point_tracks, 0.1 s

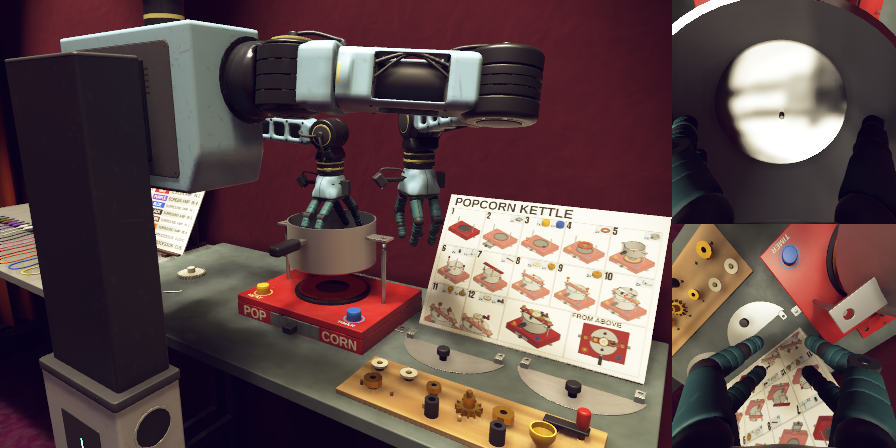R 159 21 968, 1 97 24, -25 -23 94, 41, tips 18 -28 131, 19 29 131, -19 27 131, -19 -28 131. L -8 20 1108, 3 97 26, 57 -23 79, 112, tips 18 83 123, 19 -87 118, -19 -88 118, -19 83 121. Base. Camera 1301, -1 -97 -25
0: (417.7, 173.3, 0.939)
1: (422.2, 237.7, 0.940)
2: (409.7, 229.9, 0.997)
3: (0.018, -0.028, 0.131)
4: (0.019, 0.029, 0.131)
5: (-0.019, 0.027, 0.131)
6: (-0.019, -0.028, 0.131)
10: (329.7, 179.3, 1.077)
11: (347.5, 225.1, 1.160)
12: (313.6, 239.2, 1.056)
13: (0.018, 0.083, 0.123)
14: (0.019, -0.087, 0.118)
15: (-0.019, -0.088, 0.118)
16: (-0.019, 0.083, 0.121)
base: (0.000, 0.000, 0.000)

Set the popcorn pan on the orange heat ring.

0: (417.6, 173.2, 0.939)
1: (422.2, 237.7, 0.940)
2: (409.7, 229.9, 0.996)
10: (329.9, 181.8, 1.079)
11: (347.6, 227.5, 1.161)
12: (313.7, 241.6, 1.057)
13: (0.020, 0.100, 0.104)
14: (0.019, -0.118, 0.071)
15: (-0.019, -0.118, 0.072)
16: (-0.019, 0.118, 0.071)
